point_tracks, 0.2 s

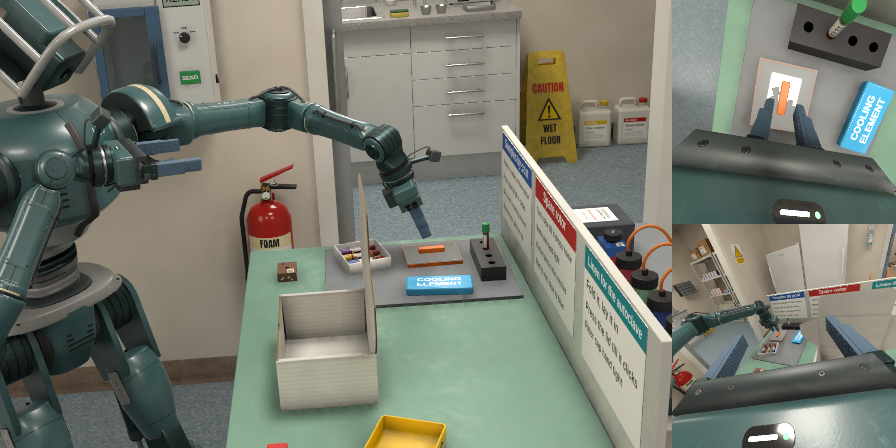R -253 -114 1538, 90 -15 41, 43 32 -84, 110. L 184 9 1953, 43 83 36, 4 38 -92, 28. Base. Camera 1716, -7 -93 -37
0: (109.0, 162.8, 1.489)
1: (170.4, 143.9, 1.592)
2: (193.7, 164.3, 1.483)
10: (399.6, 179.1, 1.910)
11: (424.2, 231.9, 1.931)
12: (421.2, 223.0, 1.976)
base: (0.000, 0.000, 0.000)

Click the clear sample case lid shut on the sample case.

0: (109.1, 162.8, 1.489)
1: (170.5, 144.0, 1.592)
2: (193.9, 164.4, 1.483)
10: (404.4, 189.9, 1.917)
11: (428.9, 242.2, 1.939)
12: (425.6, 233.1, 1.984)
